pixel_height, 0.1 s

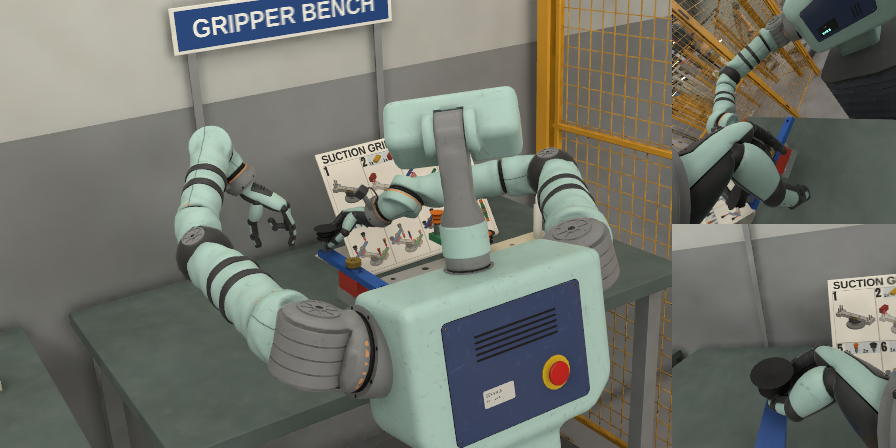R -65 692 1718, -73 66 -20, -25 2 97, 12, tips 12 27 104, 17 52 105, 3 50 105. L -158 612 1543, 0 100 -1, -100 0 2, 31, tips 13 -9 104, 13 -70 105, 6 -37 62. Base. Camera 845, -3 36 93, 100 7 0

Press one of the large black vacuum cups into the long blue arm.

R327240157500500500488t501518493i500489496m501493497 L274240234500500500500t501500500i500500500m500500500
